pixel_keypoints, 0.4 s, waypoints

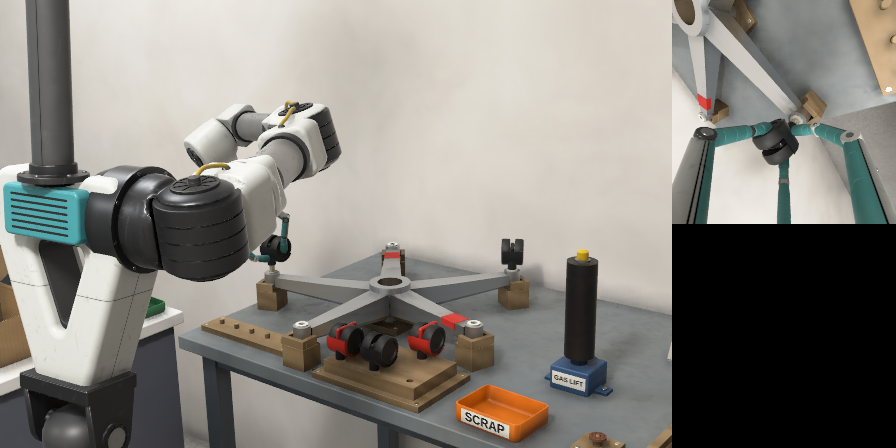R -134 56 2004, 36 70 62, -93 22 29, 33, tips 0 -26 199, 15 9 198, -23 13 199. Base. Camera 727, -4 -96 -28

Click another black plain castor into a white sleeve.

R412495504444552505427558503t499522493i486489494m527477488 B500500500
